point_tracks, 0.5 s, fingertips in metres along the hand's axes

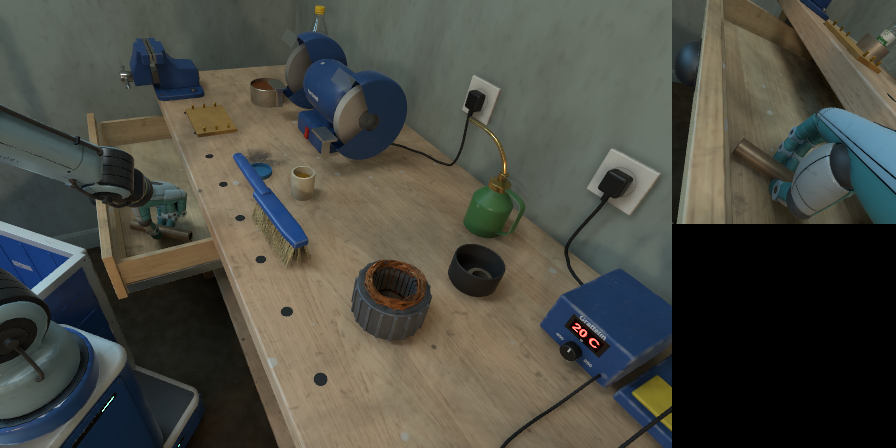R -404 12 908, -9 76 64, 17 -62 77, 17, tips 18 42 146, 28 76 149, 7 76 148, -12 51 66, -26 50 61. Camera 1378, 9 -76 -64
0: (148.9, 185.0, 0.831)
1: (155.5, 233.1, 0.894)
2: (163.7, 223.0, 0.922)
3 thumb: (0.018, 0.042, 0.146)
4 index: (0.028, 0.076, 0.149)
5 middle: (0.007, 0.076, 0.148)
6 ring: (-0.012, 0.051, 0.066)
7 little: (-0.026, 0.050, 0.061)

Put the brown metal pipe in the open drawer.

0: (149.8, 189.2, 0.838)
1: (156.1, 236.9, 0.900)
2: (164.8, 226.1, 0.930)
3 thumb: (0.018, 0.040, 0.147)
4 index: (0.028, 0.077, 0.149)
5 middle: (0.007, 0.077, 0.148)
6 ring: (-0.013, 0.052, 0.066)
7 little: (-0.026, 0.049, 0.061)
